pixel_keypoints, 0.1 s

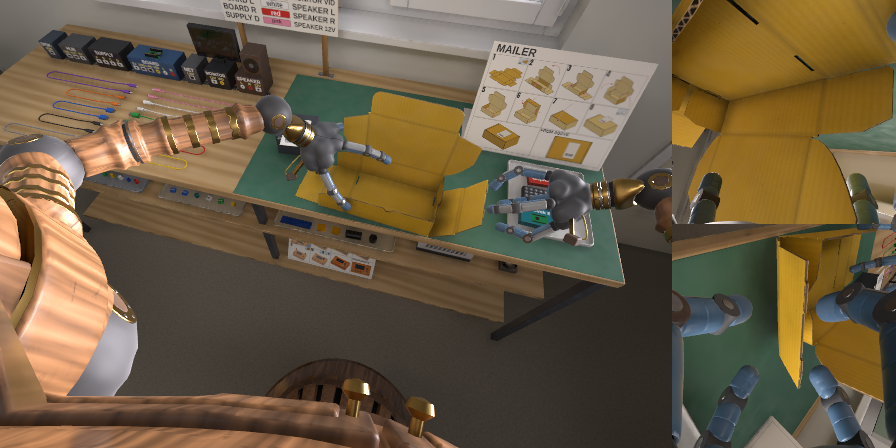R 406 -43 806, -76 8 64, -16 -98 -7, 79, tips 0 -49 179, 50 0 179, 0 49 179, -49 1 179. L 45 -160 911, 65 28 71, -75 5 66, 195, tips 0 111 177, 117 0 175, 0 -111 178, -113 0 177. Base. Camera 1543, 0 -52 -85

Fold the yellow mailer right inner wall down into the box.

R721475526667514523662452522t500500500i500499500m500500500r500500500 L486388510489425508547405502t500502500i495500502m500500500r501499500
